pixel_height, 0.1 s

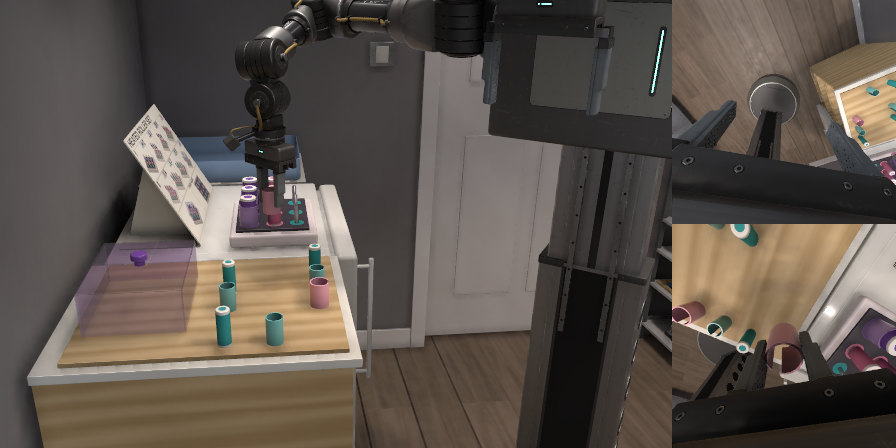R -135 451 1291, 0 100 -1, -72 1 70, 38. L 240 142 766, 0 100 0, -85 0 53, 110. Base. Camera 622, 0 37 93, 100 0 0

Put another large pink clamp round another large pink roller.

R271187174500500500462 L539097480500500500500 B500500500
